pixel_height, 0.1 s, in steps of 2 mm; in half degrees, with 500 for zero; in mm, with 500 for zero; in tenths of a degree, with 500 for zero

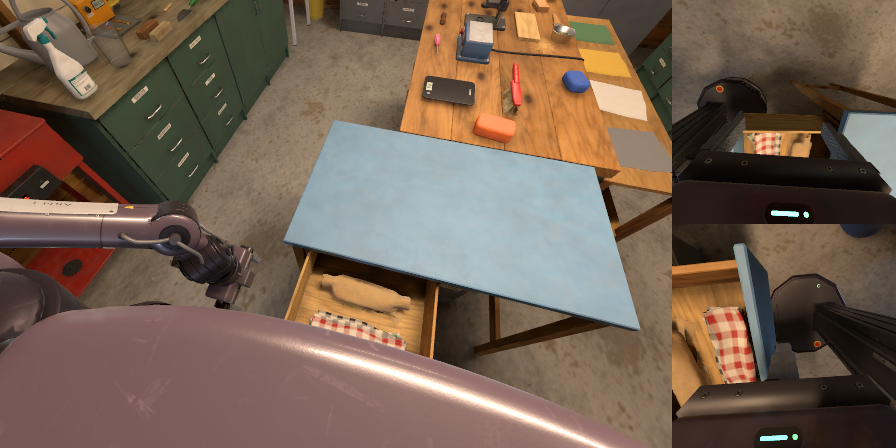R 110 778 -17, 1 100 0, -27 0 -96, 0. L -218 641 220, 3 99 13, 26 -14 96, 110. Base. Camera 1618, 0 86 52, 100 0 0

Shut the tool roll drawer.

R381397420500500500500 L245282489 B500500500
